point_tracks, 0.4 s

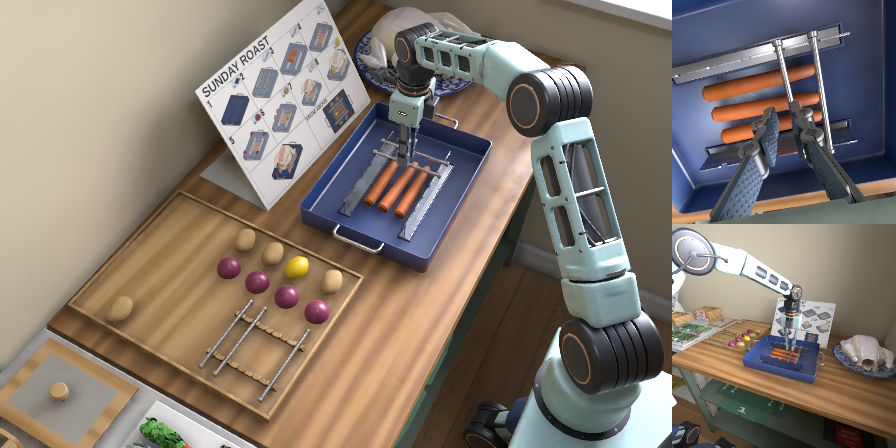R 149 -150 1486, 0 63 78, 44 -70 56, 16. Base. Camera 1148, 0 -63 -78
0: (409.7, 109.9, 1.393)
1: (401.7, 157.9, 1.476)
2: (408.2, 146.8, 1.497)
base: (0.000, 0.000, 0.000)

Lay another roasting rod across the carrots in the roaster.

0: (382.0, 129.8, 1.332)
1: (377.8, 179.4, 1.414)
2: (380.3, 166.5, 1.436)
